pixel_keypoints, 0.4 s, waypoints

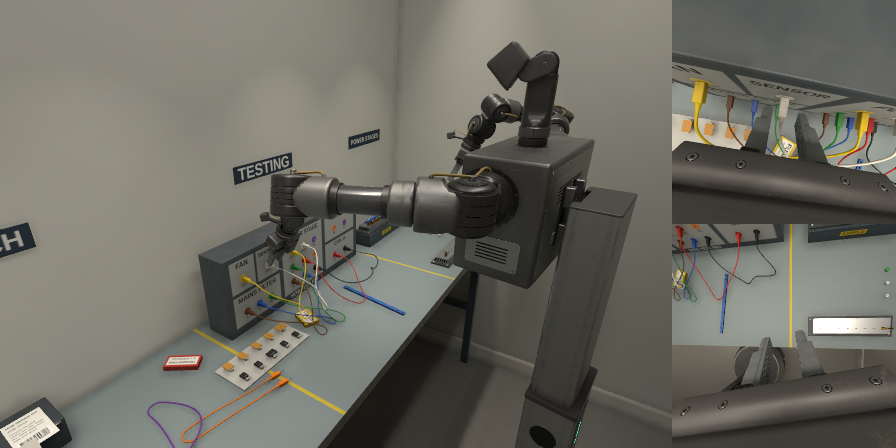R 442 -180 1492, -39 81 44, 39 -29 87, 30. L -203 116 1286, -37 71 60, 60 -31 74, 30. Base. Camera 807, -2 -93 -37

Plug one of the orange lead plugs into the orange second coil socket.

R630387499613431499614427499 L449499442453538448439543459 B500500500
